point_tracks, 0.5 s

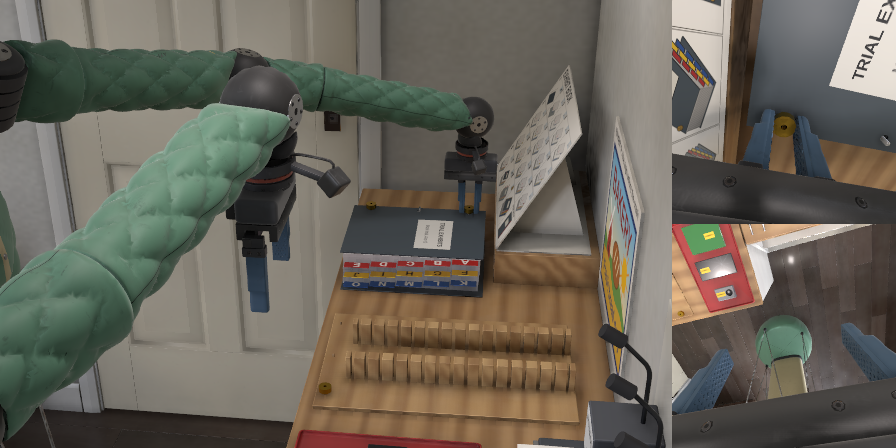R -76 59 1192, 2 89 45, -15 45 -88, 110. L 291 -38 2228, 2 89 46, -99 -6 16, 20. Base. Camera 1081, -2 -89 -46
0: (264.6, 180.4, 1.138)
1: (280.9, 247.5, 1.249)
2: (257.9, 302.6, 1.135)
10: (470.4, 155.4, 2.173)
11: (459.0, 205.3, 2.231)
12: (477.6, 206.3, 2.225)
base: (0.000, 0.000, 0.000)

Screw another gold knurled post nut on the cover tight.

0: (264.4, 180.3, 1.138)
1: (280.8, 247.4, 1.249)
2: (257.8, 302.6, 1.135)
10: (470.4, 155.8, 2.173)
11: (457.1, 204.0, 2.239)
12: (479.6, 208.5, 2.217)
